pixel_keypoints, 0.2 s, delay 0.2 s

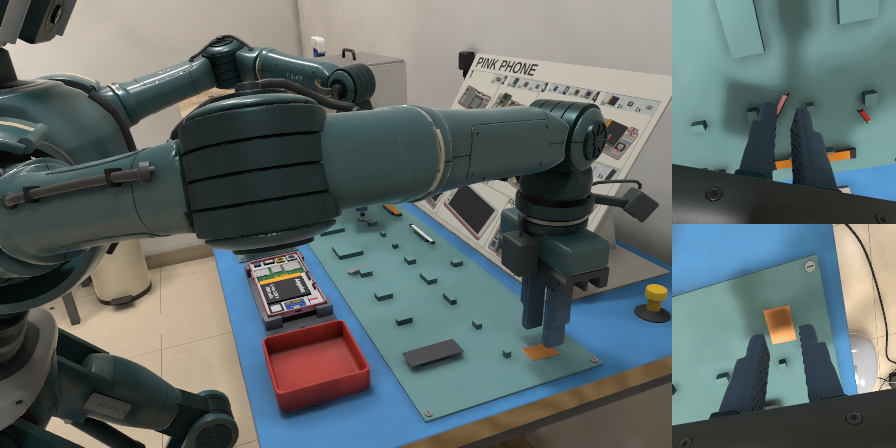R 222 109 549, 9 91 40, 26 37 -89, 25. L 46 -40 924, 10 90 42, 9 -43 90, 13. Base. Camera 376, -9 -91 -40

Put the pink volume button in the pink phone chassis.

R713499501 L520371501527462500522472502 B500500500
